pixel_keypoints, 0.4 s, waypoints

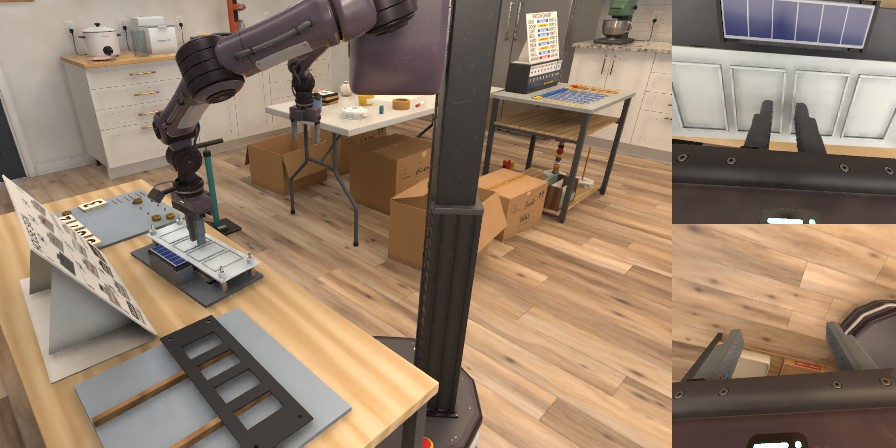R -115 -329 1753, 2 89 46, 89 19 -41, 85. L -344 34 1132, 1 89 45, -73 -30 61, 22. Base. Camera 618, -1 -89 -46

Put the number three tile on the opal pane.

R495329462484375466507381460 L348460363353528377361542363 B500500500
